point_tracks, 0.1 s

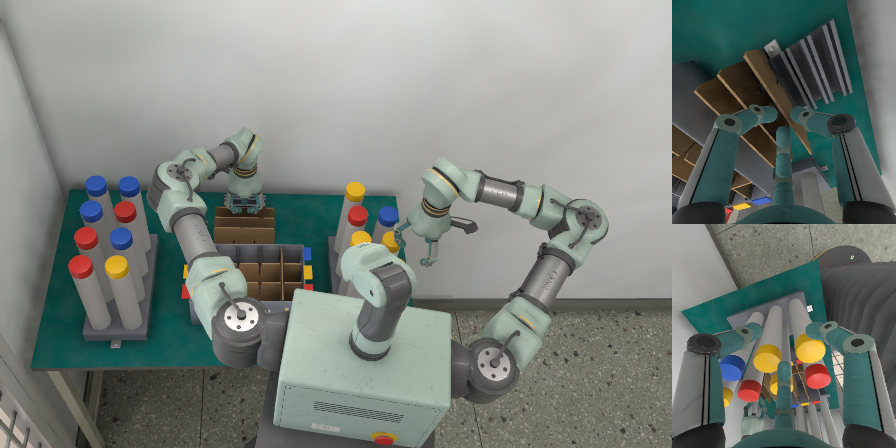R 190 53 1467, -12 59 80, -69 53 -49, 58, tips 0 -37 147, 32 18 147, -32 19 147. L -246 -48 1733, -12 59 80, -7 -81 58, 19, tips 0 17 146, 15 -9 146, -15 -9 146. Base. Camera 2264, 12 -59 -80
0: (430.4, 214.7, 1.371)
1: (428.5, 237.0, 1.486)
2: (407.1, 255.5, 1.448)
3: (0.000, -0.037, 0.147)
4: (0.032, 0.018, 0.147)
5: (-0.032, 0.019, 0.147)
10: (244.0, 176.7, 1.637)
11: (243.8, 199.7, 1.744)
12: (243.6, 211.1, 1.721)
13: (0.000, 0.017, 0.146)
14: (0.015, -0.009, 0.146)
15: (-0.015, -0.009, 0.146)
base: (0.000, 0.000, 0.000)

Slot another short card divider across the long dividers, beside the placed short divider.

0: (430.4, 214.6, 1.371)
1: (428.5, 237.0, 1.487)
2: (407.0, 255.5, 1.448)
4: (0.032, 0.019, 0.147)
5: (-0.031, 0.019, 0.147)
10: (244.1, 178.8, 1.643)
11: (243.8, 202.4, 1.749)
12: (243.7, 211.9, 1.730)
13: (0.000, 0.013, 0.146)
14: (0.012, -0.007, 0.146)
15: (-0.012, -0.007, 0.146)
